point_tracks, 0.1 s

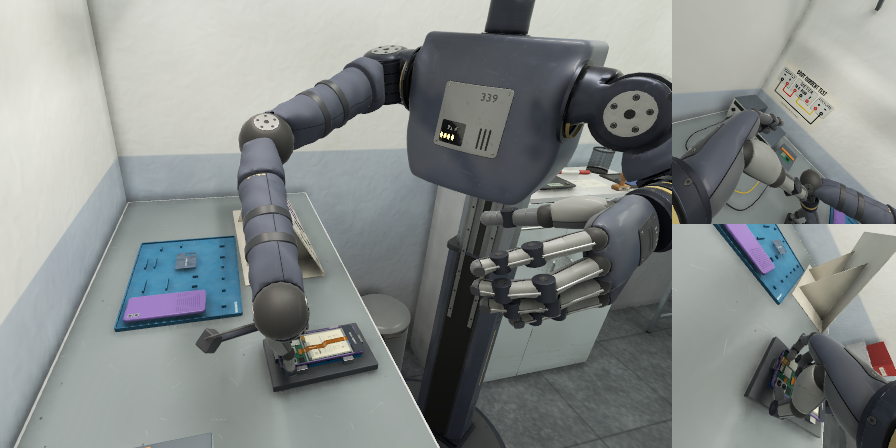R -87 232 702, 16 84 52, -31 -46 83, 30, tips 17 17 110, 16 78 108, 7 45 62, -10 43 56, -22 41 51. L 141 17 364, -90 9 43, 37 -39 84, 96, tips 15 12 123, 21 -106 124, 4 -106 125, -13 -107 122, -28 -104 102. Base. Camera 555, 5 -89 -45
0: (269.0, 304.9, 0.639)
1: (288.5, 365.6, 0.681)
2: (282.8, 344.9, 0.722)
3: (0.017, 0.017, 0.110)
4: (0.016, 0.078, 0.108)
5: (0.007, 0.045, 0.062)
6: (-0.010, 0.043, 0.056)
7: (-0.022, 0.041, 0.051)
10: (653.2, 230.3, 0.312)
11: (491.9, 217.5, 0.413)
12: (486.8, 273.2, 0.315)
13: (0.015, 0.012, 0.123)
14: (0.021, -0.106, 0.124)
15: (0.004, -0.106, 0.125)
16: (-0.013, -0.107, 0.122)
17: (-0.028, -0.104, 0.102)
base: (0.000, 0.000, 0.000)

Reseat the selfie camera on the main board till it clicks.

0: (269.0, 304.7, 0.640)
1: (287.6, 362.0, 0.688)
2: (283.6, 347.6, 0.717)
3: (0.017, 0.041, 0.098)
4: (0.020, 0.055, 0.098)
5: (0.007, 0.045, 0.063)
10: (652.0, 229.6, 0.312)
11: (491.3, 217.1, 0.413)
12: (485.9, 272.5, 0.315)
